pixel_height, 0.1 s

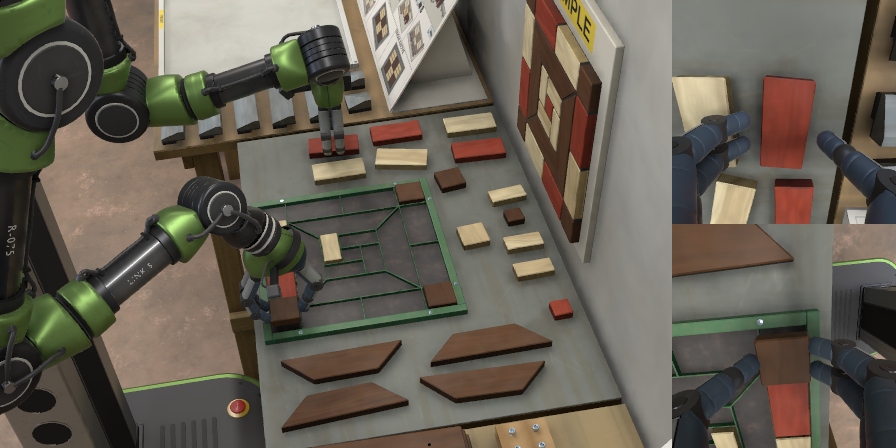R -161 1064 933, 0 100 0, -99 0 -13, 40, tips 0 -29 145, 12 28 146, -12 28 146. L -88 1072 1349, 0 100 0, -6 0 100, 56, tips 0 37 145, 12 -36 147, -12 -36 147. Base. Camera 1107, -5 69 72, 100 8 0

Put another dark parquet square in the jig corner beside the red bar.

R283309033500500500485t500509498i500491498m500492498 L332141019500500500499t500499500i500500500m500500500 B500500500
